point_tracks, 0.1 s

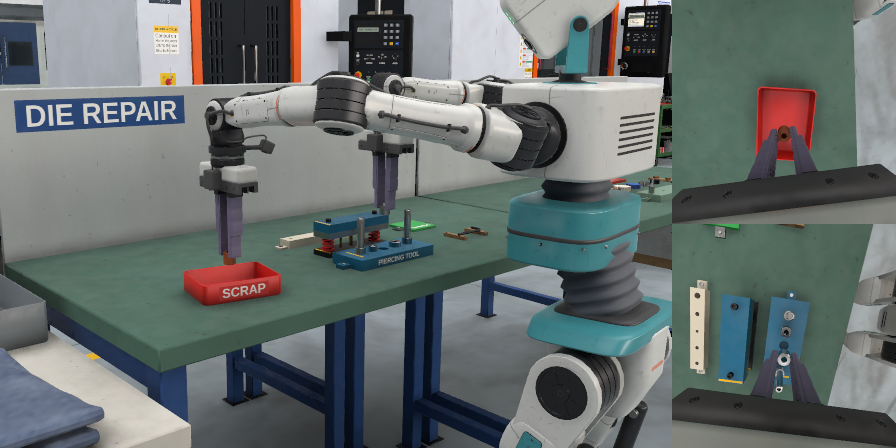R 110 -46 1746, 0 98 21, 67 16 -73, 23. L -204 50 1492, 0 98 21, 67 16 -73, 22. Base. Camera 448, 1 -98 -21
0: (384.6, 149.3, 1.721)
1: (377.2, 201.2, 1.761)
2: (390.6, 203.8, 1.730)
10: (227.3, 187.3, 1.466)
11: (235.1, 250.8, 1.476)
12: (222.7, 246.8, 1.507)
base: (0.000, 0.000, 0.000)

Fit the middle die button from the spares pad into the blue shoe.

0: (384.0, 160.7, 1.725)
1: (378.4, 212.6, 1.760)
2: (387.7, 214.6, 1.738)
10: (226.8, 187.5, 1.466)
11: (232.6, 250.5, 1.480)
12: (223.8, 247.6, 1.502)
